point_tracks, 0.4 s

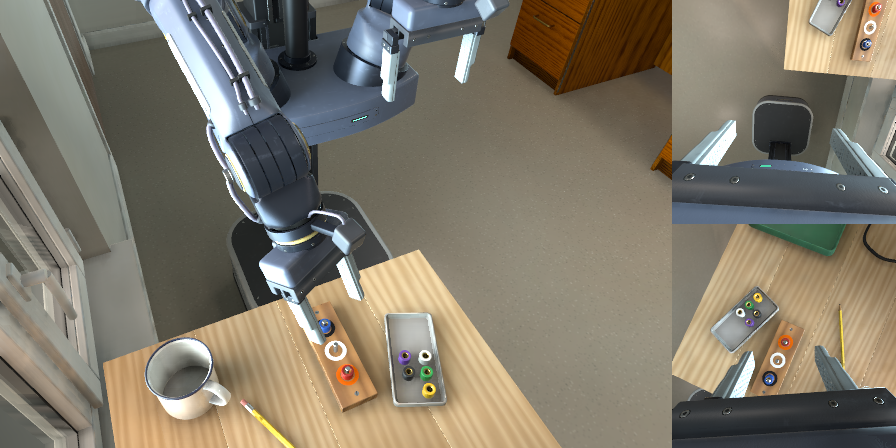R 0 110 627, 31 80 52, -61 58 -54, 70. L 128 -201 703, -1 67 74, -91 30 -29, 110. Camera 701, 2 -67 -74
0: (302.1, 235.0, 0.565)
1: (355.9, 286.9, 0.651)
2: (312.2, 335.4, 0.602)
10: (440.1, -5.7, 0.614)
11: (384.8, 90.4, 0.685)
12: (464.2, 70.6, 0.722)

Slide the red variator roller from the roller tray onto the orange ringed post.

done
